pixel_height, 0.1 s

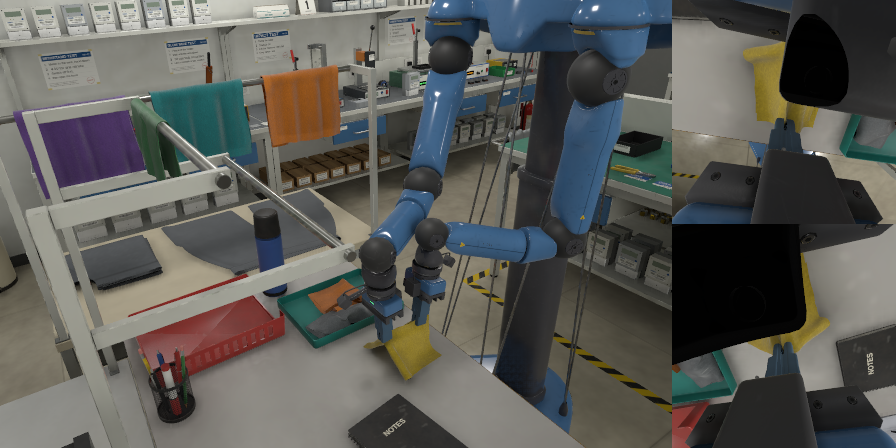R 76 745 902, 7 100 4, 51 0 -86, 2. L 164 741 952, -11 99 -7, -51 0 86, 3. Base. Camera 834, -2 45 89, 100 5 0

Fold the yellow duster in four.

R384330101500500500498 L418313105500500500498 B500500500
